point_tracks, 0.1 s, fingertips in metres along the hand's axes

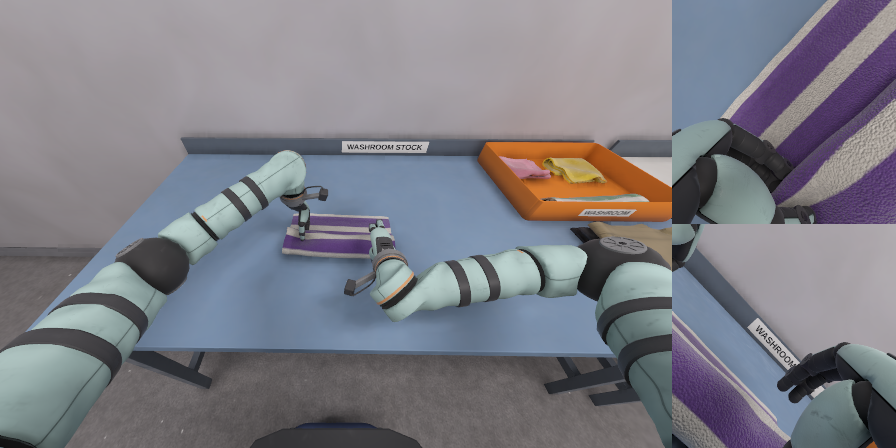R 93 50 553, 1 20 98, 2 -98 20, 60, tips 13 3 105, 18 75 105, 3 76 105. L -89 30 616, -1 97 25, -2 25 -97, 15, tips 13 -24 104, 18 -51 105, 3 -52 105. Base. Head 0 34. Camera 1297, 0 -69 -72
0: (381.9, 236.2, 0.436)
1: (372.7, 259.5, 0.546)
2: (372.4, 227.2, 0.561)
3 thumb: (0.013, 0.003, 0.105)
4 index: (0.018, 0.075, 0.105)
5 middle: (0.003, 0.076, 0.105)
10: (301.3, 190.2, 0.586)
11: (301.4, 236.0, 0.599)
12: (303.5, 232.2, 0.633)
13 thumb: (0.013, -0.024, 0.104)
14 index: (0.018, -0.051, 0.105)
15 middle: (0.003, -0.052, 0.105)
base: (0.000, 0.000, 0.000)
head: (0.000, 0.599)

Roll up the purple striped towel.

0: (381.7, 237.6, 0.439)
1: (372.5, 260.6, 0.549)
2: (372.3, 228.2, 0.565)
10: (301.3, 190.2, 0.586)
11: (301.5, 235.8, 0.600)
12: (303.4, 232.3, 0.632)
13 thumb: (0.013, -0.025, 0.104)
14 index: (0.018, -0.050, 0.105)
15 middle: (0.003, -0.051, 0.105)
head: (0.000, 0.597)
